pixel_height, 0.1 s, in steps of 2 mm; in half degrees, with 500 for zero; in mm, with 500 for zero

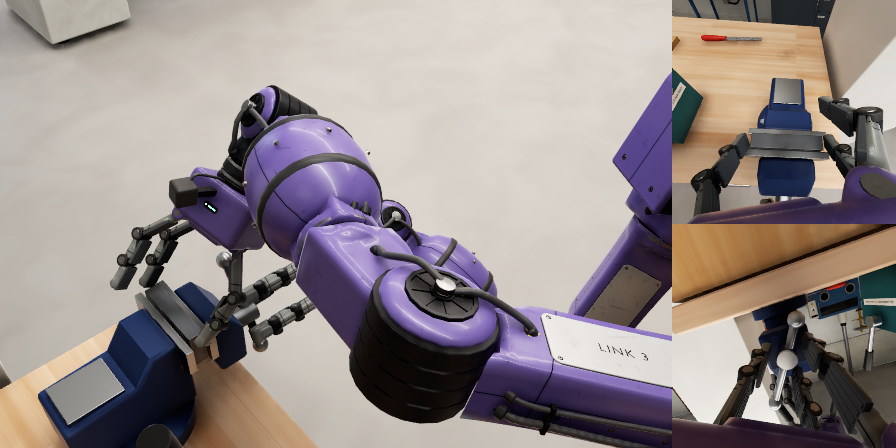R -116 720 609, -76 0 -65, 56 -50 -66, 38. L -192 623 529, -53 72 -45, -77 -19 60, 102. Camera 1700, 0 68 73, 100 0 0

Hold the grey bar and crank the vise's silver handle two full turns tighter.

R247308490500500500505 L169306539499500500516
